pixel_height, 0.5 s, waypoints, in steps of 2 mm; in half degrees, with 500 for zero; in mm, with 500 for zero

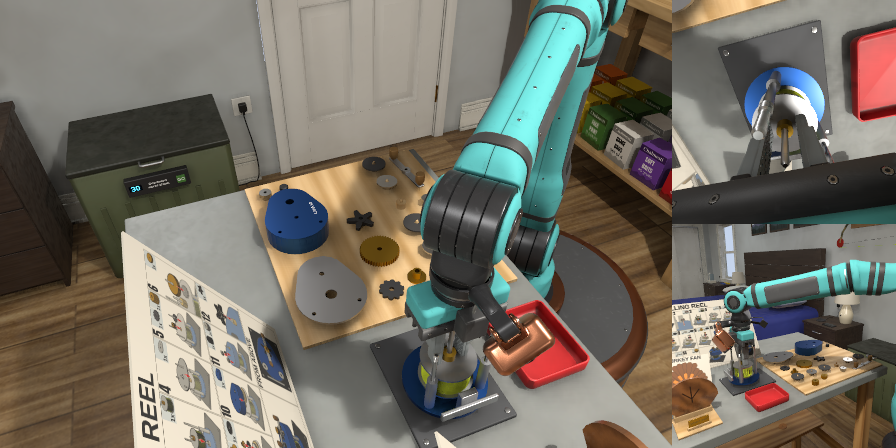R 121 570 391, 0 100 -1, 94 0 34, 27. Camera 1510, -3 66 75, 100 4 0

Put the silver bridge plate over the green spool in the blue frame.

R453312506
